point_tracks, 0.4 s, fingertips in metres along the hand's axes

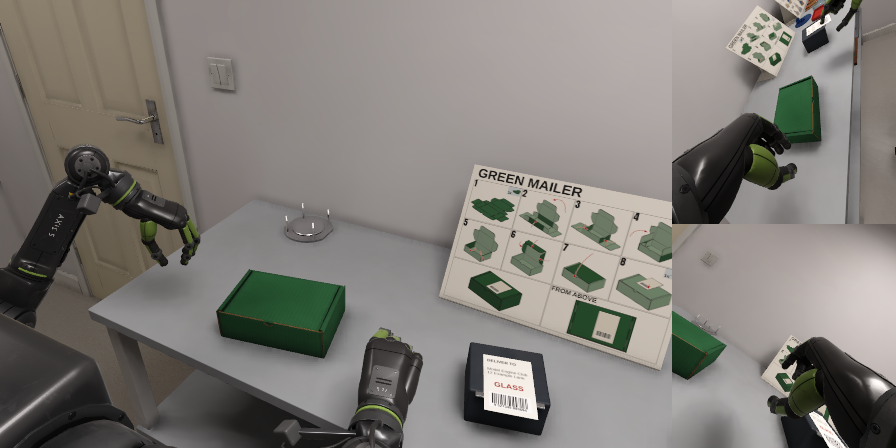R 75 207 714, 21 19 96, 17 -97 16, 30, tips 15 15 124, 15 77 125, 6 44 74, -10 40 66, -21 39 60. L -305 64 887, 2 86 50, -98 12 -16, 22, tips 15 -28 124, 21 -65 125, 4 -65 125, -12 -66 122, -27 -68 110. Base. Camera 1488, -1 -87 -50
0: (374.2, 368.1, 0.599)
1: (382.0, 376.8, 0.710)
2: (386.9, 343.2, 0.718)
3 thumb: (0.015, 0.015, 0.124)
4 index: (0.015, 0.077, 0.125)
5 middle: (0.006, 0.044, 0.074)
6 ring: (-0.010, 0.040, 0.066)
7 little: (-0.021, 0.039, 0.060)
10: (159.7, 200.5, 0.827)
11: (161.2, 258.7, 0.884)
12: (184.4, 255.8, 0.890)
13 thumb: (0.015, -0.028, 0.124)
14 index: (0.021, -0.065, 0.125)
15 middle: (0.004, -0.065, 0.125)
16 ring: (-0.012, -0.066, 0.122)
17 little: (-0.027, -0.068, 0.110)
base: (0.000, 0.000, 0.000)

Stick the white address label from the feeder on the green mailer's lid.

0: (457.6, 399.8, 0.542)
1: (452.0, 398.3, 0.654)
2: (455.2, 370.9, 0.660)
3 thumb: (0.015, 0.021, 0.123)
4 index: (0.015, 0.067, 0.125)
5 middle: (0.007, 0.043, 0.074)
6 ring: (-0.010, 0.039, 0.066)
7 little: (-0.021, 0.039, 0.061)
10: (159.9, 200.6, 0.826)
11: (161.5, 258.7, 0.883)
12: (184.6, 255.8, 0.890)
13 thumb: (0.015, -0.028, 0.125)
15 middle: (0.004, -0.065, 0.126)
